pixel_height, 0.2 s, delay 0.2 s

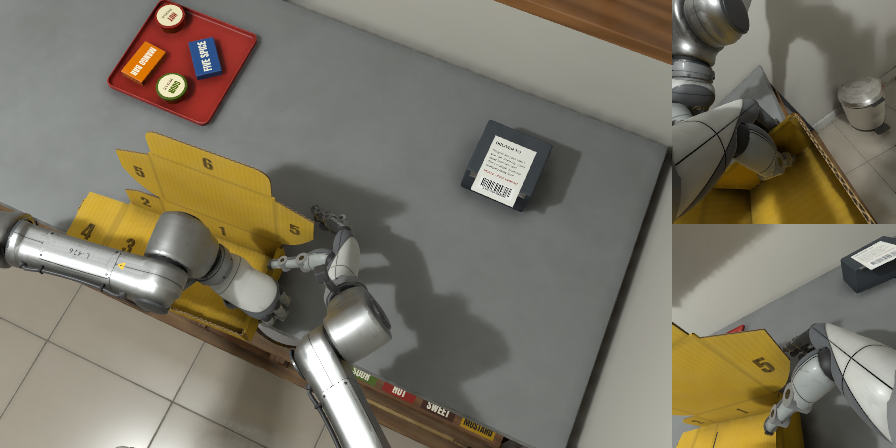R -72 1156 432, -77 48 42, 58 26 77, 104, tips 9 -10 133, 25 112 135, 6 113 135, -11 113 131. L -139 1229 325, 2 100 5, -91 0 42, 3, tips 17 -41 133, 24 -60 135, 6 -60 134, -11 -60 130. Base. Camera 1253, -1 93 37, 100 1 0

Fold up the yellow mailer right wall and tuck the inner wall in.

R298237098501504500500t500500500i500502500m500500500r500500500 L257311024500504500497t494466482i497522489m499511495r500504498 B500500500
